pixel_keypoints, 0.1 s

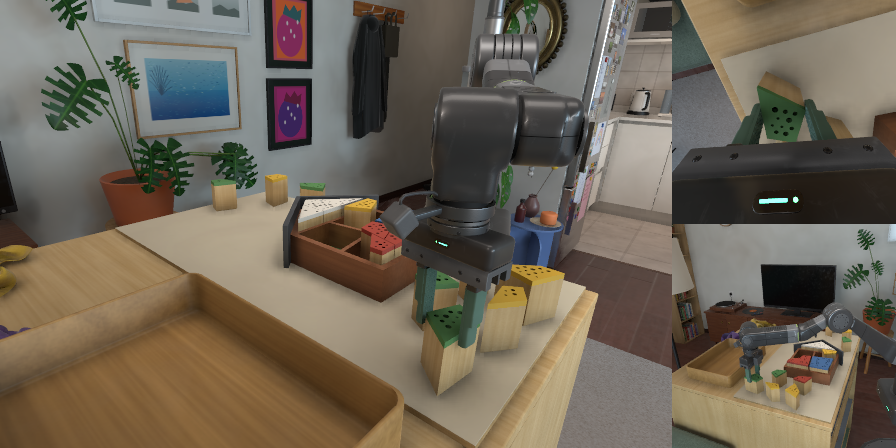R 127 116 484, -2 94 34, -63 -28 72, 50. Base. Camera 354, 2 -94 -35

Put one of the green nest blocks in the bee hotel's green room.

R619488493630651501587617487 B500500500
